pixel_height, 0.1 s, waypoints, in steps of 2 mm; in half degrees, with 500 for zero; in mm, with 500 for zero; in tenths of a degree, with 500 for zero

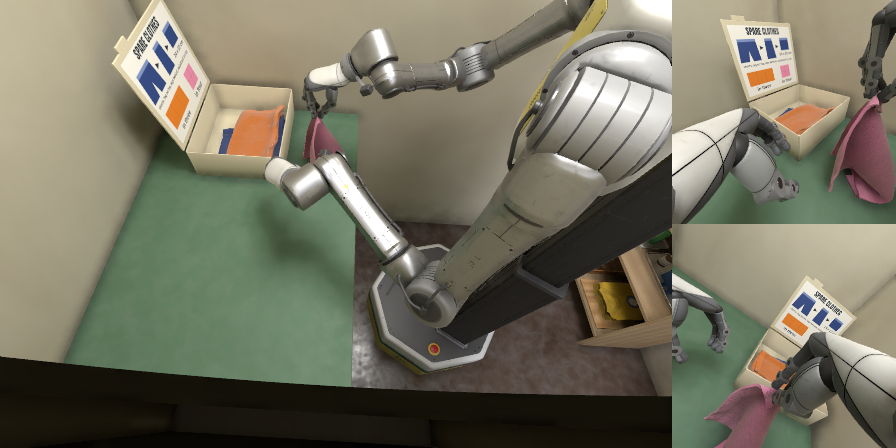R -34 627 712, -17 98 2, -98 -17 12, 1, tips 16 36 134, 25 51 135, 2 54 137, -11 50 131. L -93 713 566, 20 85 48, 87 6 -48, 45, tips 14 -20 134, 25 -81 136, 6 -82 135, -11 -82 131. Base. Camera 1654, 3 87 50, 100 -3 0

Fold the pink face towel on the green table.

R314112513500501500499t504531487i495483491m504488493r500502501 L300177456513494490499t500500500i500500500m500500501r500500501 B500500500
